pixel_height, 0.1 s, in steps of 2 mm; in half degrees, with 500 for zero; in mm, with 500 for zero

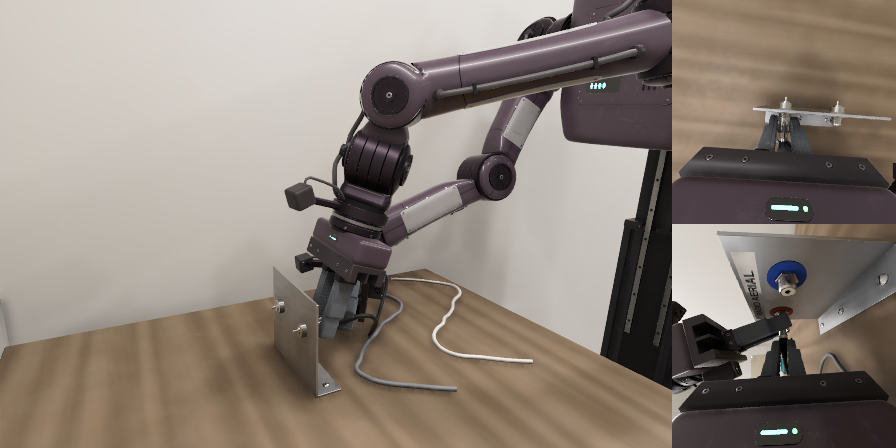R 18 257 518, -14 12 -98, -7 99 13, 10. L -12 256 495, -30 95 -13, -47 -2 88, 18. Camera 1133, 1 25 97, 100 -2 0

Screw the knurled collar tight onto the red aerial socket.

R344315438500501500490 L320322439482500490492
